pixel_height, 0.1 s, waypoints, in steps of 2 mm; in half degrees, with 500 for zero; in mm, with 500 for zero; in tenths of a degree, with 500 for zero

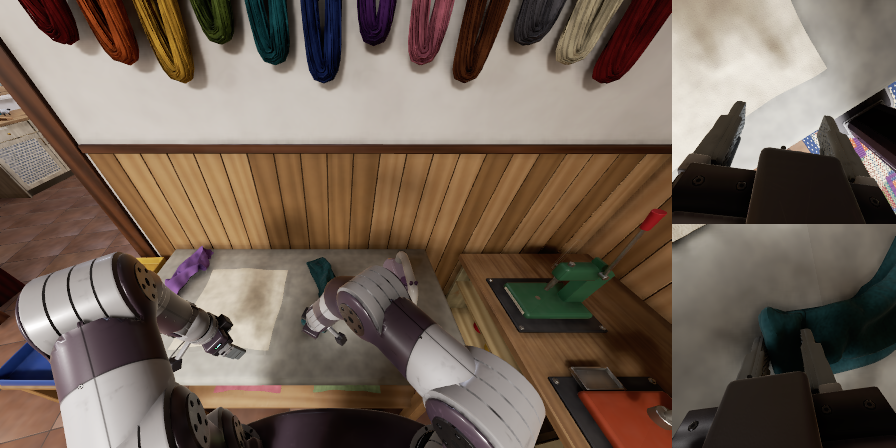R -76 745 380, -18 91 37, 45 -26 86, 36. L -302 679 288, 17 97 19, 71 1 -70, 80. Base. Camera 1628, 0 63 77, 100 0 0

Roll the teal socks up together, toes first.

R313320441507500497496 L231341475499499501500 B501500500
